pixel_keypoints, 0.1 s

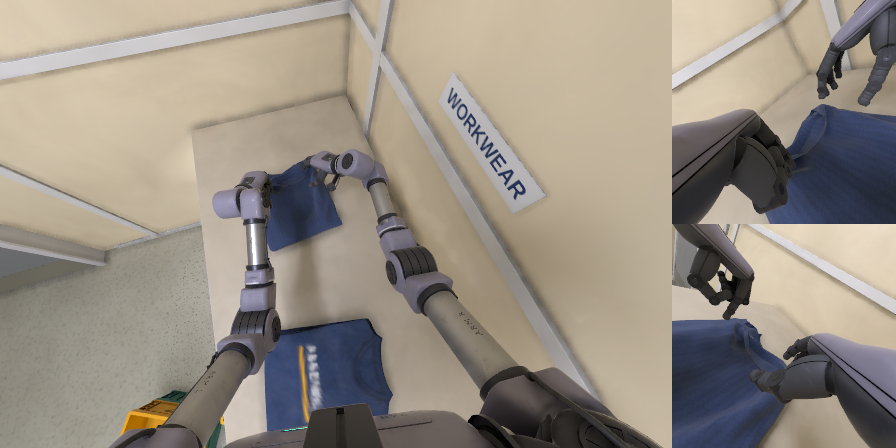R -66 -168 810, -19 30 93, -72 -69 8, 50, tips 56 41 118, 26 107 122, 5 104 128, -15 90 123, -35 82 109. L -234 -117 791, 10 20 97, -2 98 -20, 0, tips 22 -44 81, 20 -47 124, 5 -44 74, -11 -40 66, -27 -38 60. Base. Camera 802, 0 -36 -93

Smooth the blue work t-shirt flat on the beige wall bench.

R485401500487437501475422499t505558459i504533478m500547476r495547482l492534482 Lt499500500i500500501m500500500r500500501l500500500 B500500500
